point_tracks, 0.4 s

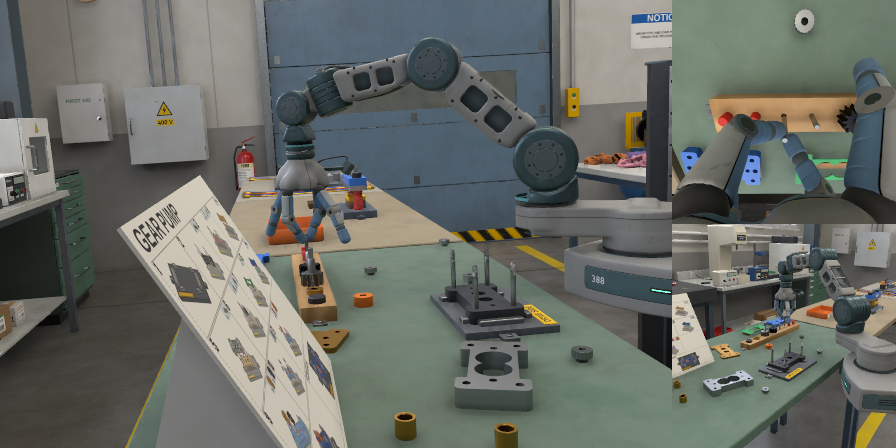R -63 23 1388, 6 98 16, -64 16 -75, 2, tips 0 -10 156, 105 0 151, 0 11 156, -104 0 153. Base. Camera 1177, -6 -99 -16
0: (301.0, 176.5, 1.369)
1: (308.3, 233.0, 1.396)
2: (301.2, 234.8, 1.380)
3: (0.000, -0.010, 0.156)
4: (0.105, 0.000, 0.151)
5: (0.000, 0.011, 0.156)
6: (-0.104, 0.000, 0.153)
base: (0.000, 0.000, 0.000)

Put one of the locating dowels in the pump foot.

0: (325.6, 148.1, 1.331)
1: (332.3, 206.7, 1.359)
2: (326.9, 208.2, 1.342)
3: (0.000, 0.002, 0.149)
4: (0.098, 0.000, 0.156)
5: (0.000, -0.008, 0.145)
6: (-0.101, 0.000, 0.155)
